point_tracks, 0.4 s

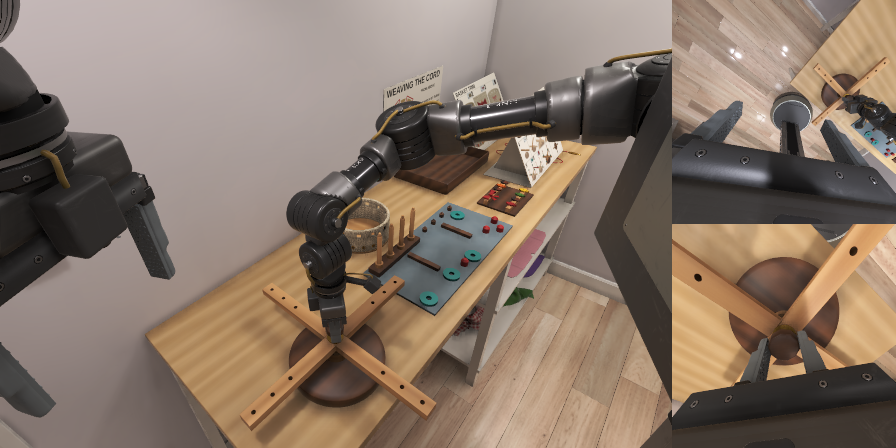R -3 222 781, 8 81 57, 11 57 -82, 38. L -167 69 266, 5 81 58, 28 -57 78, 110. Camera 1552, -5 -81 -58
0: (328.7, 286.7, 0.712)
1: (332.3, 316.4, 0.805)
2: (335.3, 338.2, 0.758)
10: (10.6, 169.1, 0.196)
11: (161.6, 259.9, 0.316)
12: (19.6, 402.9, 0.215)

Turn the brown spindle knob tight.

0: (328.7, 286.2, 0.714)
1: (336.6, 318.1, 0.801)
2: (330.5, 335.9, 0.763)
10: (10.2, 168.8, 0.197)
11: (161.3, 259.8, 0.316)
12: (19.1, 402.7, 0.215)
